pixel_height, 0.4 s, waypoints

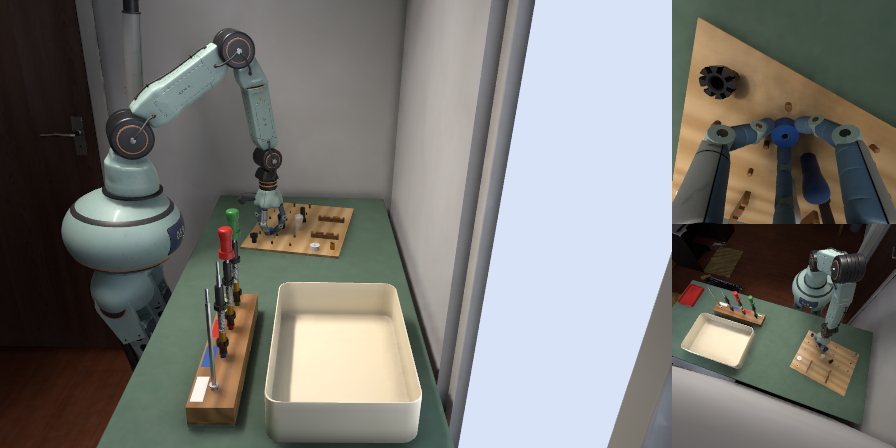R -202 751 1611, 0 100 0, 19 0 98, 27, tips 0 -20 146, 20 11 146, -19 11 146. Base. Camera 776, 1 41 91, 100 -3 0

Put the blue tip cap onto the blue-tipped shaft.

R268223043500500500485t500507498i490495496m510494495
